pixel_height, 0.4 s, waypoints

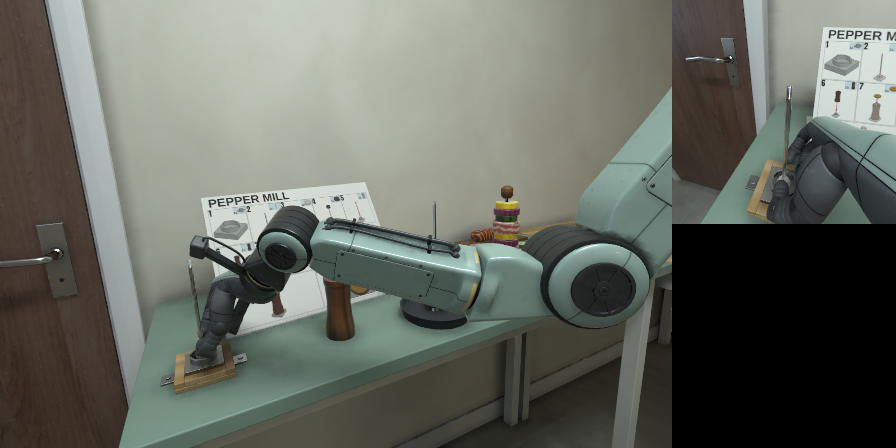R -237 279 485, -50 85 -17, -34 0 94, 16, tips 22 32 129, 23 81 131, 8 53 89, -13 48 79. Base. Camera 325, -1 19 98, 100 6 0

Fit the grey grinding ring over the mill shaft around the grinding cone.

R217313092499500499501t500500500i500499500m500500500r500500500 B500500500
